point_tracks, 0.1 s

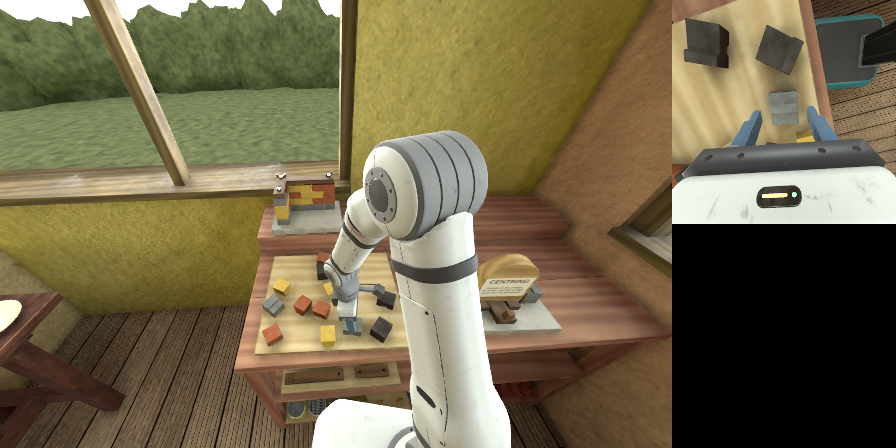R 52 281 714, 17 78 61, -13 63 -77, 65. Base. Head 8 39. Camera 753, 0 -77 -63
0: (346.5, 292.0, 0.642)
1: (353.0, 303.3, 0.747)
2: (350.9, 329.4, 0.682)
base: (0.000, 0.000, 0.000)
head: (0.134, 0.687)

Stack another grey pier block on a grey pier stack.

0: (346.4, 296.0, 0.655)
1: (352.8, 306.5, 0.760)
2: (350.7, 332.5, 0.695)
